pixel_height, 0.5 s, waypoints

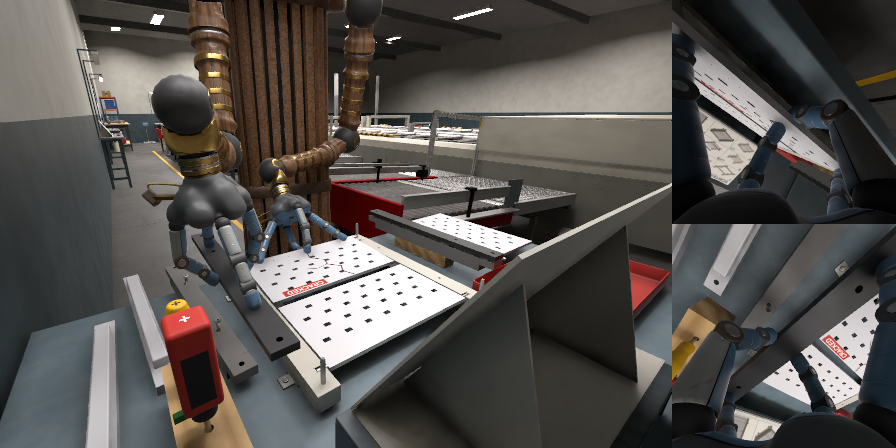R -195 269 506, 9 99 6, 82 -11 55, 34, tips 0 -26 178, 134 1 166, 0 27 178, -134 0 167. L -88 369 818, 40 69 -59, -39 72 57, 12, tips 0 22 178, 133 -1 168, 0 -10 176, -135 -1 167. Base. Camera 420, 0 33 94, 100 0 0

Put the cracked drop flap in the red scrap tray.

R227270152500500500485t500523487i493500505m499469482r508500505 L304249051502500501503t500501500i500500501m500499500r500500500 B500500500
